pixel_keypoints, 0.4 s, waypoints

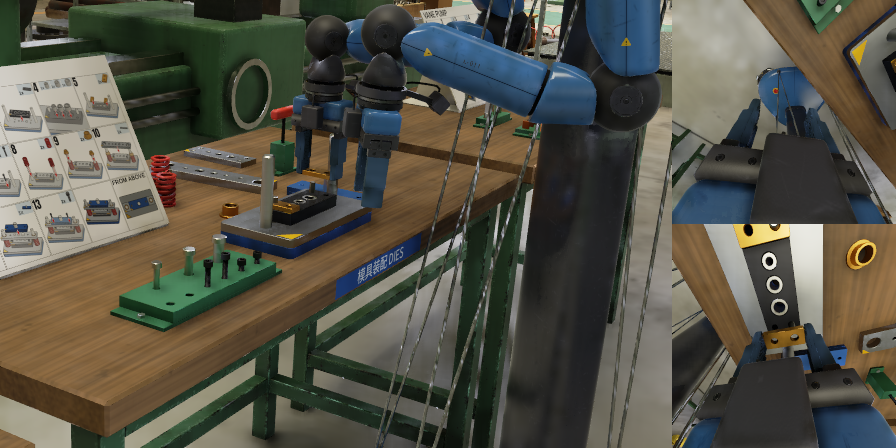R -28 -95 1717, -6 95 30, -87 -20 46, 56. L 46 -47 1415, -11 94 32, -12 -33 94, 65. Base. Camera 529, 7 -95 -30

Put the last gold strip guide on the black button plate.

R487317501499425502466415500 L542326500 B500500500
